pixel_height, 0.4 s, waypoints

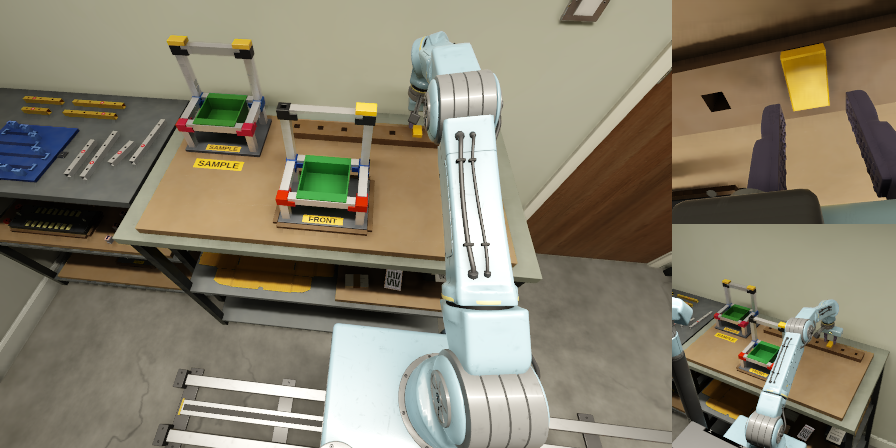R 221 575 715, 0 100 0, 99 0 -10, 38. Base. Camera 658, 0 84 55, 100 0 0

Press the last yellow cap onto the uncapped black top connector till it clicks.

R412125075500500500500
